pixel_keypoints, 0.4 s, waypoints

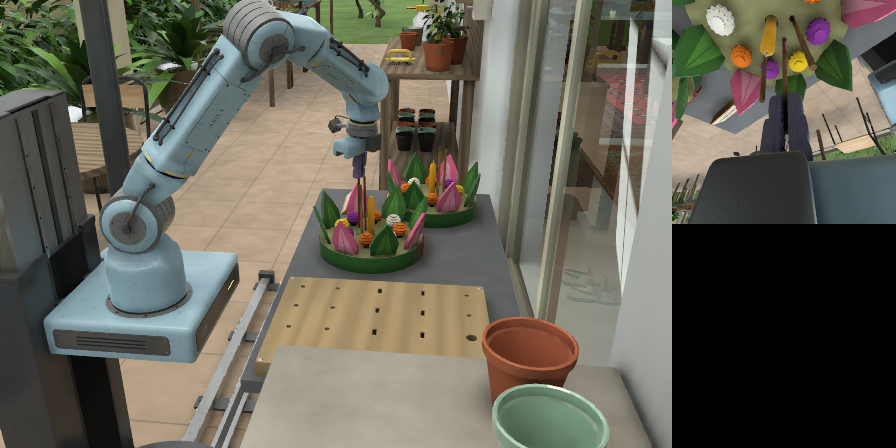R 53 -117 1432, -4 90 43, -60 32 -73, 4. Base. Camera 629, -1 -92 -40

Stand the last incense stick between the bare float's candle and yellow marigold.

R525351503523425501519428505 B500500500
